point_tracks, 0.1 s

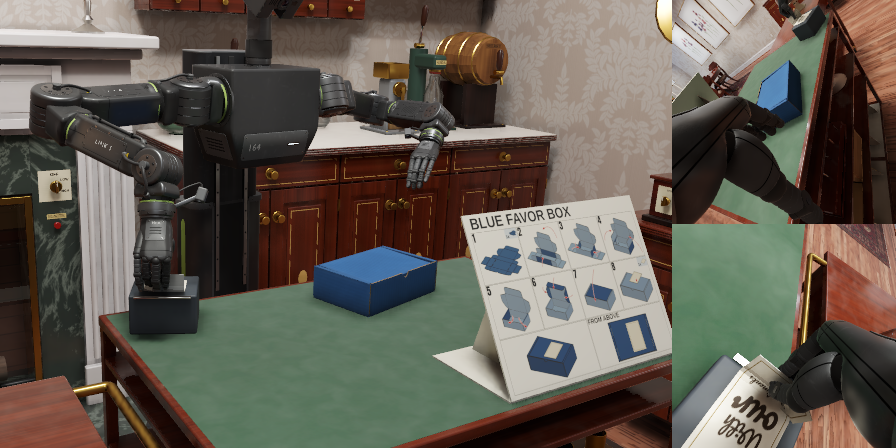R -305 104 1339, -8 86 51, 10 51 -85, 0, tips 12 33 104, 16 41 105, 3 42 105, -10 39 102, -23 67 92. L 205 -102 1939, -11 99 10, 37 -5 93, 81, tips 13 10 104, 18 -88 105, 3 -89 105, -10 -89 102, -23 -86 87. Base. Camera 556, 4 -97 -26
0: (160.2, 223.8, 1.278)
1: (163.6, 278.5, 1.347)
2: (162.5, 285.1, 1.330)
3: (0.012, 0.033, 0.104)
4: (0.016, 0.041, 0.105)
5: (0.003, 0.042, 0.105)
6: (-0.010, 0.039, 0.102)
7: (-0.023, 0.067, 0.092)
10: (420.5, 136.5, 1.928)
11: (420.0, 183.1, 1.986)
12: (409.5, 183.2, 1.893)
13: (0.013, 0.010, 0.104)
14: (0.018, -0.088, 0.105)
15: (0.003, -0.089, 0.105)
16: (-0.010, -0.089, 0.102)
17: (-0.023, -0.086, 0.087)
base: (0.000, 0.000, 0.000)

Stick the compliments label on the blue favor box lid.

0: (159.9, 218.3, 1.281)
1: (163.4, 274.3, 1.348)
2: (162.4, 280.6, 1.331)
3: (0.015, 0.049, 0.097)
4: (0.017, 0.032, 0.101)
5: (0.004, 0.037, 0.103)
6: (-0.010, 0.038, 0.102)
15: (0.003, -0.088, 0.106)
